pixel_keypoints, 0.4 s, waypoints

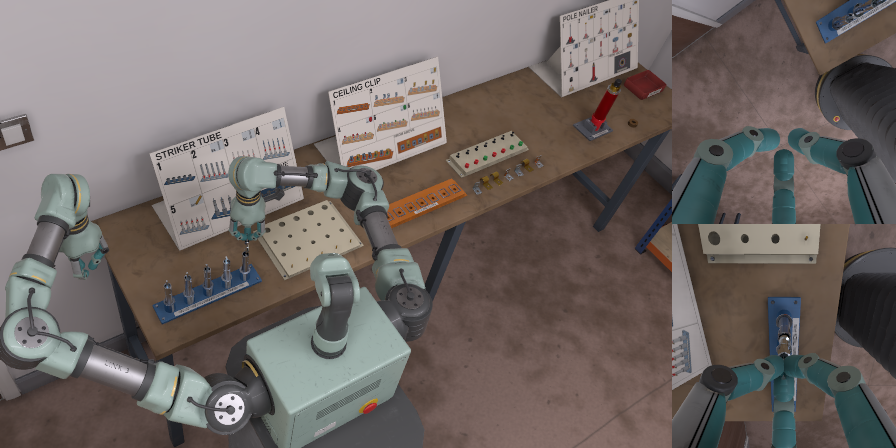R -231 27 1851, -11 62 78, 3 79 -62, 1, tips 0 -8 146, 7 4 146, -8 5 146. L -537 92 1517, -11 62 78, 85 -35 40, 9, tips 0 13 147, 11 -6 146, -11 -6 147. Base. Camera 1687, 11 -62 -78

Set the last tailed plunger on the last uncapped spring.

R411472501410513500410519502t500504498i494497497m505497497 L241511500259557501243566499t500500500i500500500m500500500
